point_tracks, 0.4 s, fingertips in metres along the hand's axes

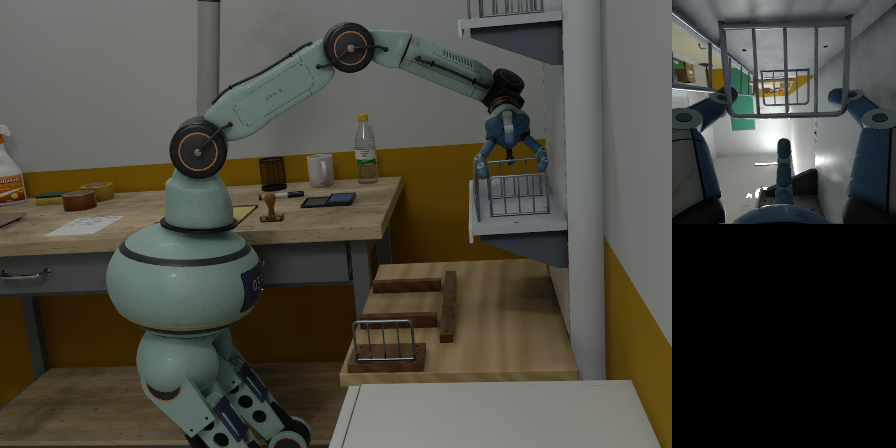R 337 -130 1592, -9 62 -78, 75 -48 -46, 94, tips 0 -65 146, 53 32 146, -33 19 145. Base. Camera 1337, -9 -97 -23
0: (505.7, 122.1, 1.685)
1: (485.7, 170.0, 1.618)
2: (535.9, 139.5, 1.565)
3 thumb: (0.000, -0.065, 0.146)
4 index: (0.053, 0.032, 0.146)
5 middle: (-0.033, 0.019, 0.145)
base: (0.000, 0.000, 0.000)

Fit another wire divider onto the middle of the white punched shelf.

0: (505.6, 121.9, 1.685)
1: (478.4, 174.1, 1.626)
2: (543.4, 134.7, 1.558)
3 thumb: (0.000, -0.078, 0.146)
4 index: (0.068, 0.039, 0.146)
5 middle: (-0.057, 0.033, 0.146)
